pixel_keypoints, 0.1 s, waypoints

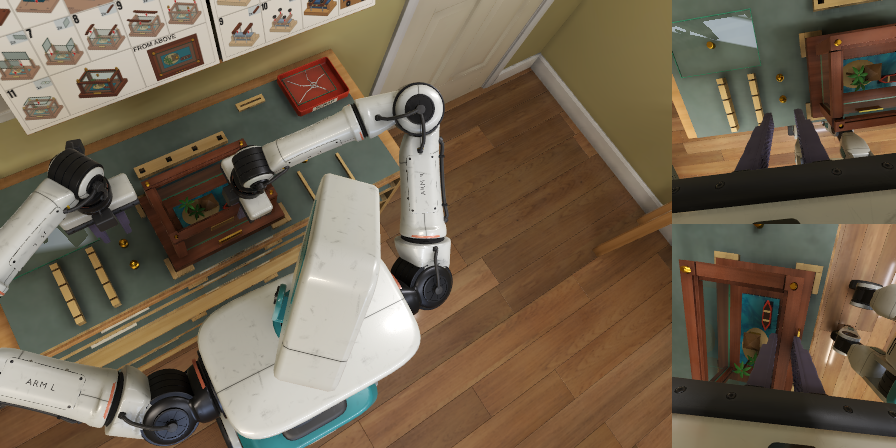R -215 -37 1147, -26 25 93, 49 87 -9, 21. L -439 14 1022, -17 35 92, 84 -44 32, 32. Base. Camera 1237, 17 -35 -92

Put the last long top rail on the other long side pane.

R409450501401468500406480502 L265475500293500500267517500 B500500500
